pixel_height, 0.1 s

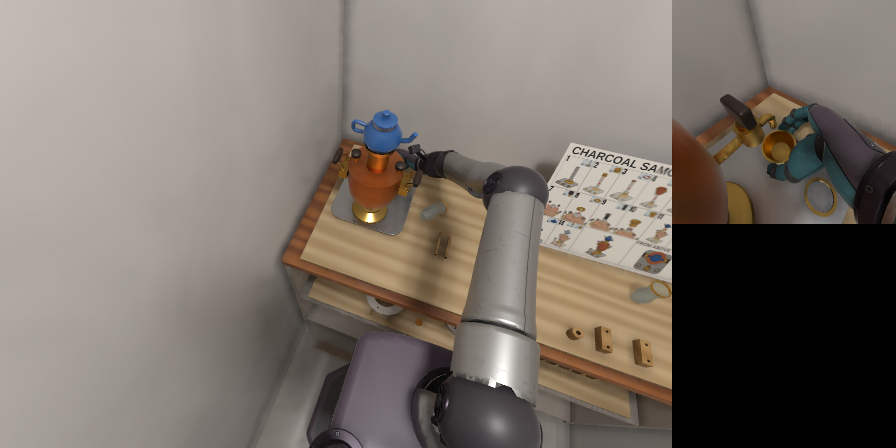R 163 807 687, -66 75 -6, -5 3 100, 54, tips 15 10 125, 24 79 125, 6 79 125, -10 43 56, -22 42 51. Base. Camera 857, 0 86 51, 100 0 0

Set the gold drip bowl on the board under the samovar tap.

R383171049500500500514t500491500i499512500m500512500r500499502l501499501 B500500500
